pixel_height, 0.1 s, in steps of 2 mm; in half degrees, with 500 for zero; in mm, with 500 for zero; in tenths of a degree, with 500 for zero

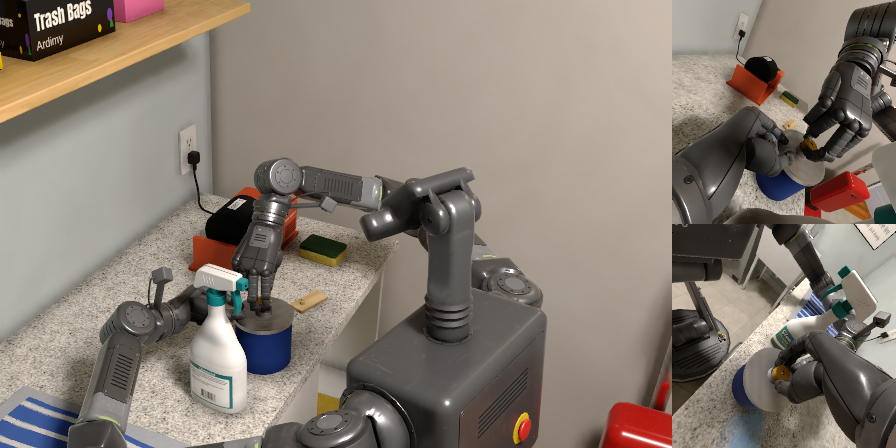R -84 819 1206, 0 100 0, -26 0 -96, 17, tips 10 30 124, 24 61 125, 7 64 125, -10 42 57, -22 41 51. L -132 838 1197, 92 35 20, 21 1 -98, 3, tips 15 -36 124, 15 -63 126, 7 -44 74, -10 -40 66, -22 -39 60. Base. Camera 1831, 3 48 88, 100 -5 0

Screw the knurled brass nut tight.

R263299506500506500485t513528489i497487495m498484493r499501499l500501499 L238314492499500501505t485506500i499502500m500500500r500500500l500500500 B500500500
